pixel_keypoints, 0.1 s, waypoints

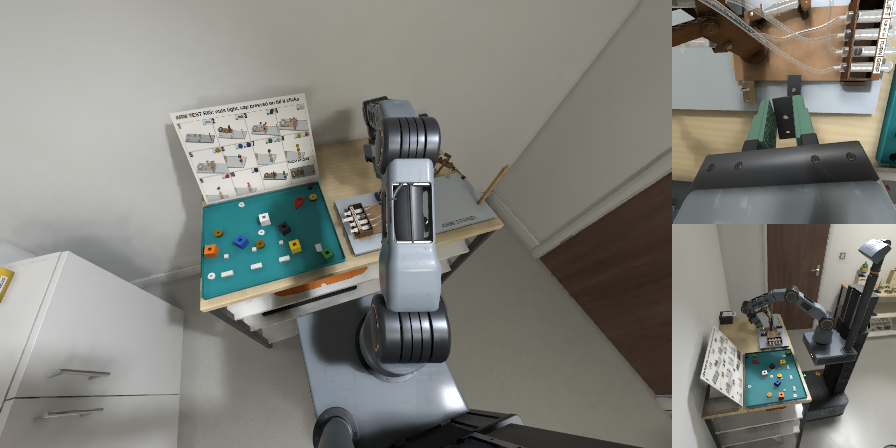R 158 -165 791, 22 86 46, -90 36 -25, 23. Base. Camera 682, 0 -57 -82

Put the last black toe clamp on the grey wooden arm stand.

R561375522565429514560431523 B500500500
